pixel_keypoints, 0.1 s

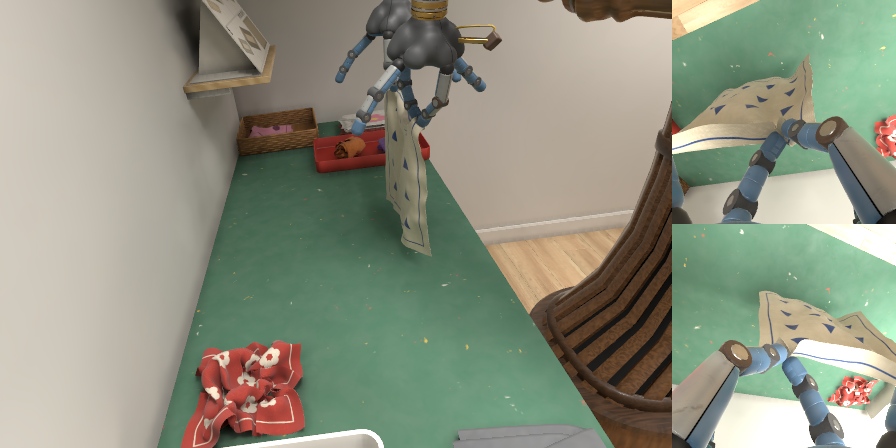R 141 -333 1060, 6 91 41, -37 40 -84, 0, tips 0 -9 178, 140 0 161, 0 11 178, -141 0 161. L 160 -206 854, 3 78 63, 52 52 -68, 0, tips 0 10 179, 153 0 151, 2 -9 175, -140 0 160. Base. Camera 644, -10 -84 -52

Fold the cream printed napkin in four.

R560206501560287498559289503t500504498i500500499m500488493r500500500 L590240500587338500581333500t500495498i500500500m499509495r501500500
